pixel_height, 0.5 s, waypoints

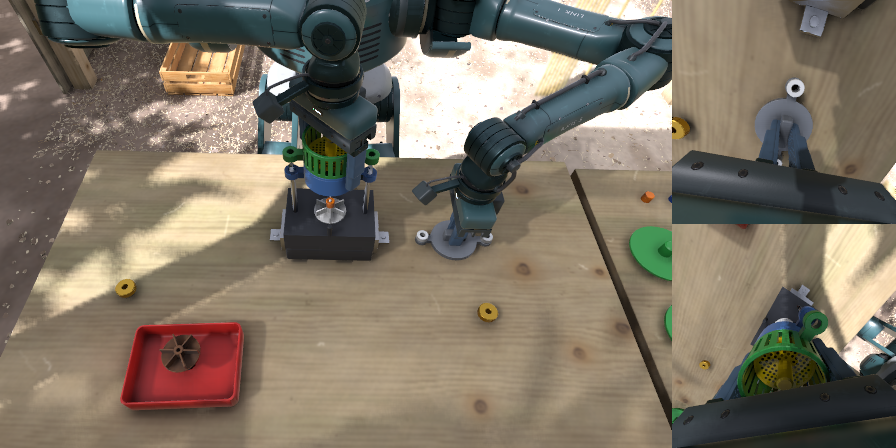R 2 453 430, 0 100 -1, -70 0 72, 78. L 219 619 425, -1 100 1, 1 -1 100, 13. Base. Camera 640, 2 81 58, 100 -2 0

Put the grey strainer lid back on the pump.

R330190125500500500490 L454233022500500500495
